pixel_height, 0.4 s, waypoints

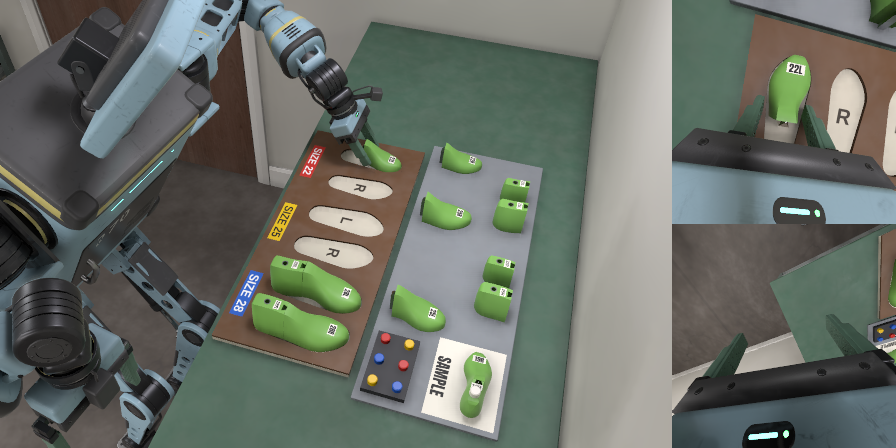R -300 801 394, 0 100 0, 47 0 88, 110. L 77 1065 1181, 47 87 -16, -33 0 -95, 53. Base. Camera 1099, 0 74 67, 100 0 0

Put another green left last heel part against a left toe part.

R099412298 L381142072500500500500 B500500500
